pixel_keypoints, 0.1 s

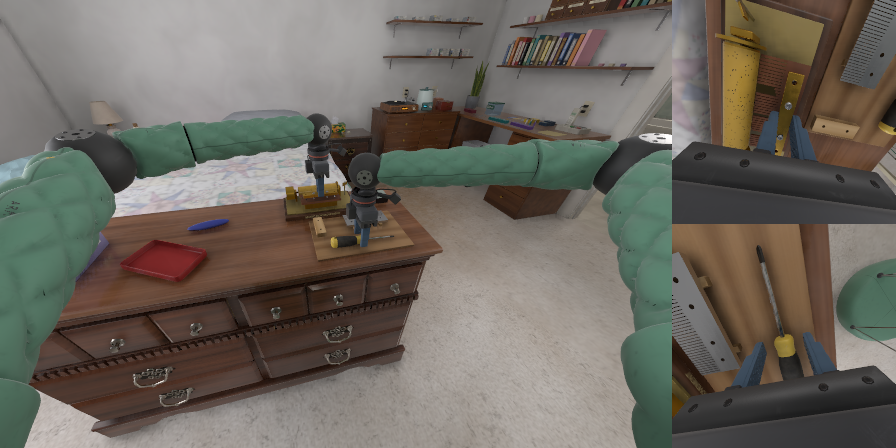R 75 37 678, 0 81 59, 21 57 -79, 52. L -56 -116 797, 0 81 58, 24 57 -79, 17. Base. Head -6 35. Camera 460, 0 -81 -59

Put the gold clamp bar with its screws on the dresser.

R526446472518486493528516455 L479393482481445492481442475 B500500500
